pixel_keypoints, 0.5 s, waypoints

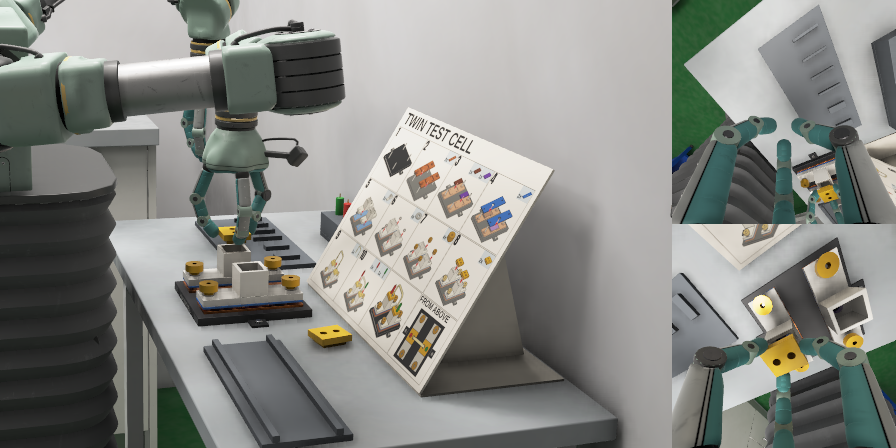R -146 8 1605, -4 96 26, -65 17 -74, 42, tips 0 -30 146, 24 14 146, -26 14 146. L -209 -119 1827, -4 96 27, 94 -5 32, 21, tips 0 19 147, 16 -9 147, -16 -9 147. Base. Camera 535, 4 -96 -27

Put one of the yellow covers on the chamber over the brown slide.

R405391497409507496385516503t500511496i490493496m512491494 L373281499383390499361391500t500500500i500500500m499500500 B500500500
